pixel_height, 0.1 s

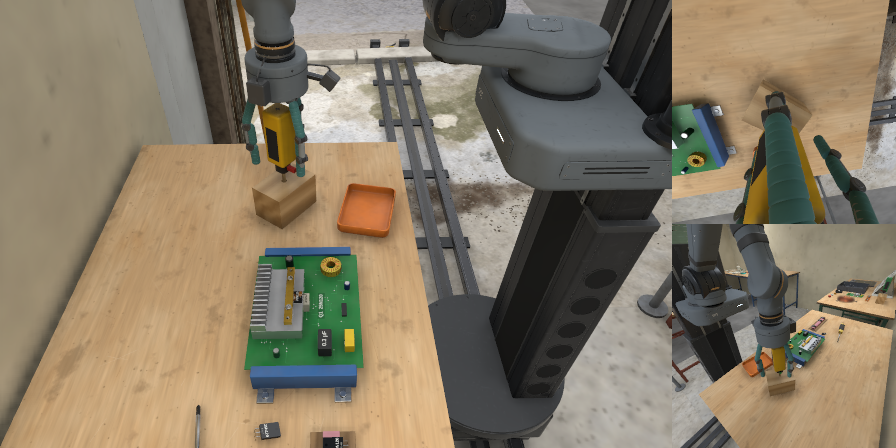R -98 537 752, 0 100 0, -59 0 81, 92. Base. Camera 657, 0 69 73, 100 0 0

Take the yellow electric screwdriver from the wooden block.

R284157118500500500500
